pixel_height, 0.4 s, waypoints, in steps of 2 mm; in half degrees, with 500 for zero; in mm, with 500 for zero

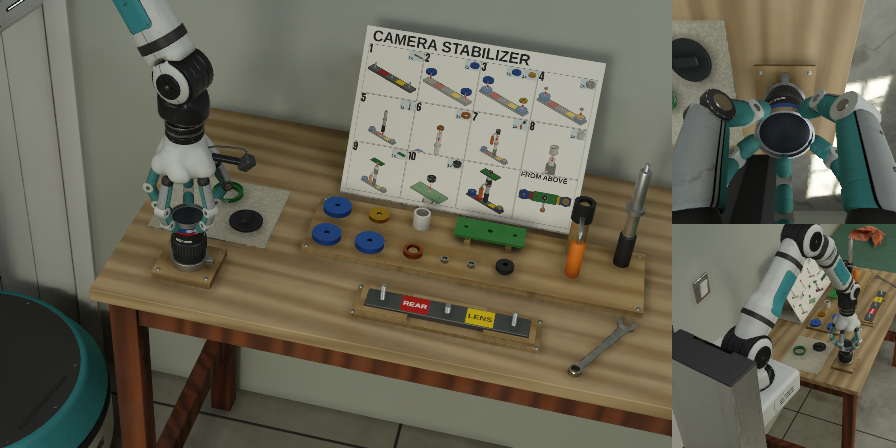R -178 1090 1418, 0 100 0, -92 0 -39, 52, tips 0 -34 146, 34 -11 146, 20 28 146, -20 27 146, -32 -10 146. Camera 2001, 3 61 79, 100 -5 0

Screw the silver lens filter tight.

R187212456500574500502t500499500i500499500m500501500r500500500l499500500
